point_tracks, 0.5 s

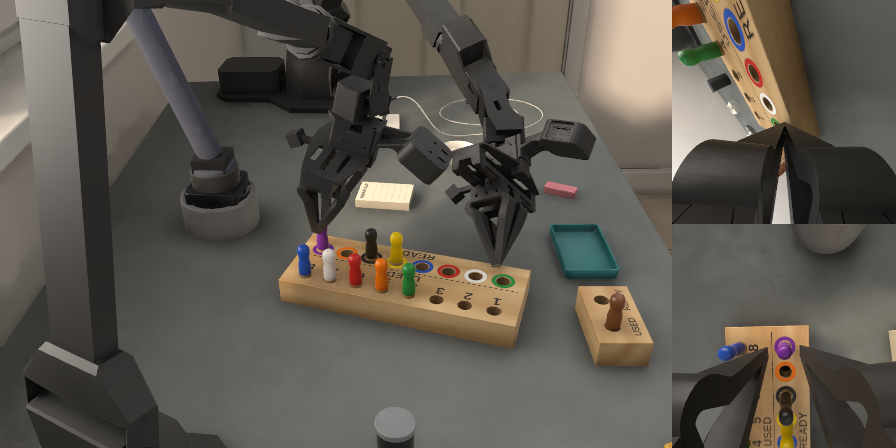R -12 -6 808, -18 78 59, 33 -52 79, 28. L 180 35 784, -5 92 -39, 60 34 72, 0. Camera 494, -5 -85 -53
0: (344.2, 126.7, 0.737)
1: (316.7, 228.8, 0.789)
2: (331.3, 207.1, 0.827)
10: (493.3, 158.8, 0.831)
11: (501.7, 257.4, 0.791)
12: (493.8, 251.9, 0.777)

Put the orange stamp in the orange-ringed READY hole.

0: (396.8, 123.0, 0.667)
1: (362.4, 235.3, 0.719)
2: (376.8, 211.5, 0.757)
